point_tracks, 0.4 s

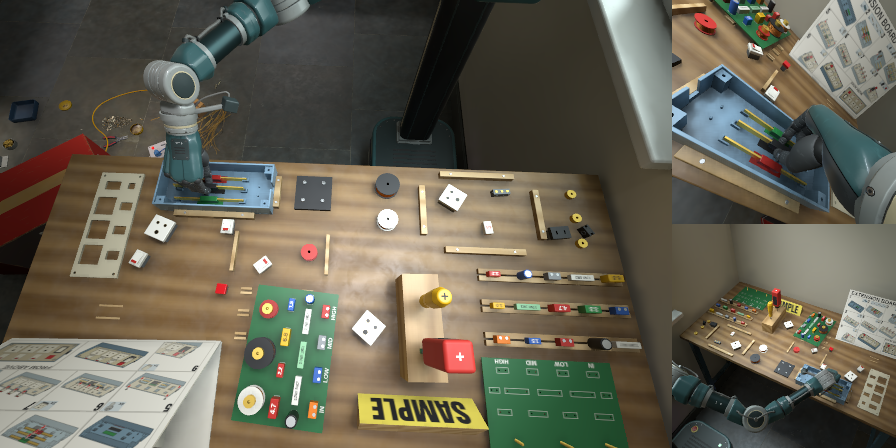R -295 -89 703, -4 35 93, -3 93 -35, 0, tips 16 36 124, 16 58 125, 7 45 63, -10 43 56, -22 42 51. Base. Camera 667, 1 -33 -95
0: (184.7, 154.7, 0.591)
1: (207.2, 180.2, 0.707)
2: (205.6, 187.9, 0.700)
3: (0.016, 0.036, 0.124)
4: (0.016, 0.058, 0.125)
5: (0.007, 0.045, 0.063)
6: (-0.010, 0.043, 0.056)
7: (-0.022, 0.042, 0.051)
base: (0.000, 0.000, 0.000)

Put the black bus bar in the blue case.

0: (187.7, 155.3, 0.594)
1: (209.4, 180.4, 0.709)
2: (207.8, 188.2, 0.702)
3: (0.017, 0.052, 0.119)
4: (0.019, 0.042, 0.119)
6: (-0.011, 0.043, 0.056)
7: (-0.022, 0.042, 0.050)
